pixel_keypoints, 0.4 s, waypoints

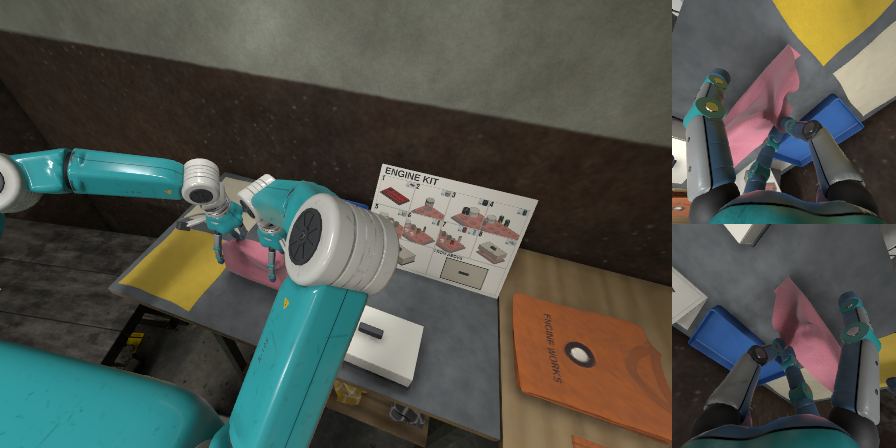R -126 64 744, 4 52 85, -96 -22 18, 0, tips 0 -8 126, 76 0 122, 0 4 127, -81 0 120. L -251 28 774, 5 51 86, -93 -30 23, 0, tips 0 5 124, 75 0 122, 0 -8 126, -82 0 120. Base. Camera 782, 3 -69 -72

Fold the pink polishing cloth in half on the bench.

R432533513446573504438570504t500519489i500500500m500476487r497500498 L379508513391545506399551503t500487492i501500500m500523485r497500498 B500500500
